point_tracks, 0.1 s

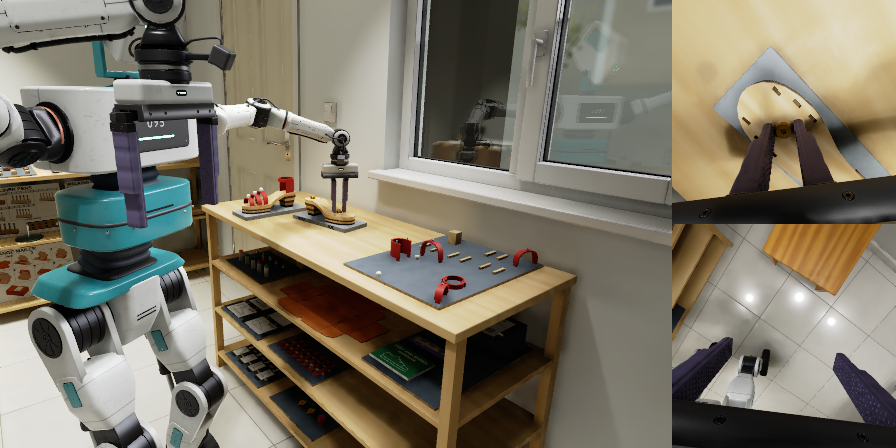R -221 -25 626, -1 96 28, -42 25 -88, 128. L 11 -56 1661, -1 96 28, -98 4 -18, 26. Base. Camera 472, 1 -96 -28
0: (168.3, 116.6, 0.593)
1: (211.0, 194.8, 0.691)
2: (133.1, 217.8, 0.562)
10: (338.6, 175.7, 1.628)
11: (332.0, 208.1, 1.657)
12: (344.2, 207.7, 1.665)
base: (0.000, 0.000, 0.000)

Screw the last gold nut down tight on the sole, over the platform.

0: (168.3, 116.8, 0.593)
1: (211.0, 195.0, 0.691)
2: (133.1, 218.0, 0.562)
10: (338.6, 175.8, 1.627)
11: (333.2, 208.9, 1.647)
12: (342.9, 207.2, 1.674)
